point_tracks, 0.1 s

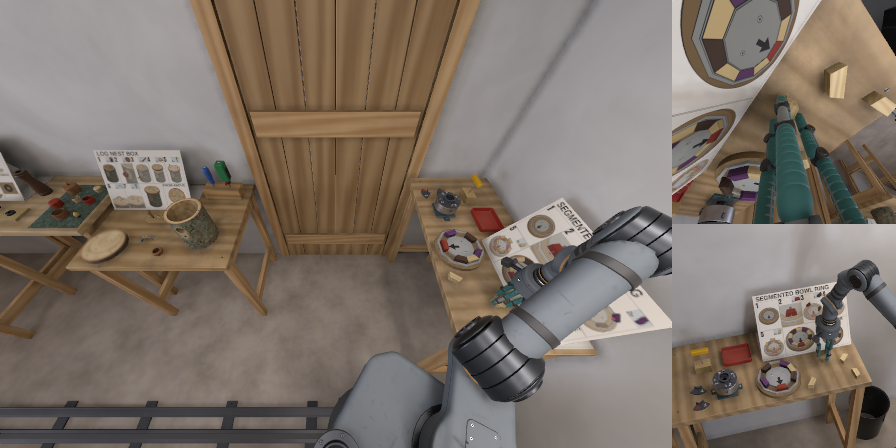R 581 267 799, -2 57 82, -18 81 -56, 33. Base. Camera 821, 0 -63 -78
0: (524.5, 287.5, 0.701)
1: (498.7, 291.5, 0.814)
2: (502.1, 306.5, 0.785)
base: (0.000, 0.000, 0.000)

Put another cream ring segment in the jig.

0: (526.0, 286.5, 0.695)
1: (500.0, 291.7, 0.807)
2: (503.0, 304.9, 0.781)
